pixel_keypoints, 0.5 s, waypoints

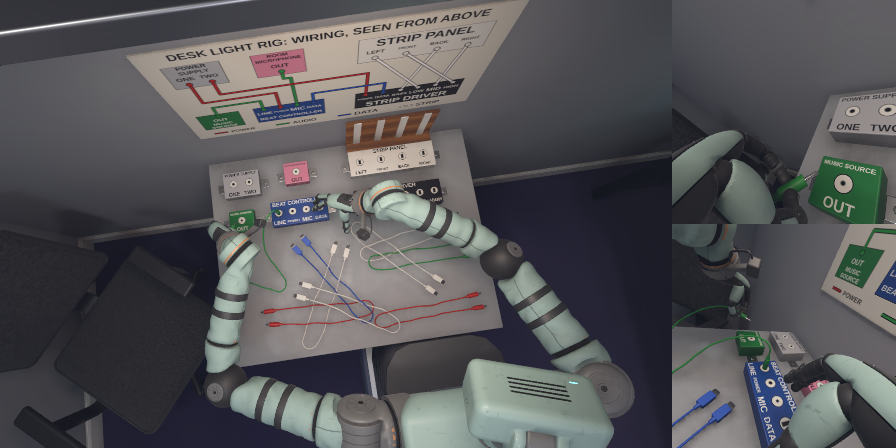R -13 -13 1047, -24 49 84, -80 -59 11, 81, tips 13 -10 103, 18 89 104, 3 90 105. L -277 19 1087, 8 3 100, 91 42 -9, 1, tips 15 -28 90, 17 -46 92, 5 -38 52. Base. Camera 1150, -2 -17 -99

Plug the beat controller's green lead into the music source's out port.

R506452501t500500500i500500500 L382475485394496484391491484t501492496i501507496m500501501 B500500500
